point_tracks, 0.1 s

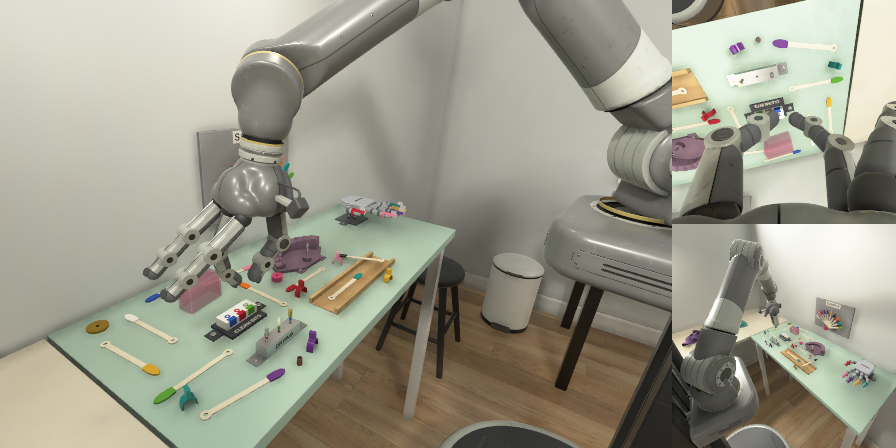R -140 73 564, -20 92 33, -71 10 -70, 12, tips 0 -19 176, 30 125 157, 0 16 178, -30 125 157. Camera 423, 6 -93 -37
0: (254.3, 196.9, 0.525)
1: (253.6, 268.5, 0.575)
2: (235.5, 272.3, 0.553)
3: (0.000, -0.019, 0.176)
4: (0.030, 0.125, 0.157)
5: (0.000, 0.016, 0.178)
6: (-0.030, 0.125, 0.157)

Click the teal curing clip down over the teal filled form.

0: (223.0, 212.8, 0.474)
1: (227.0, 291.1, 0.522)
2: (205.3, 296.2, 0.500)
4: (0.030, 0.124, 0.158)
6: (-0.030, 0.125, 0.156)
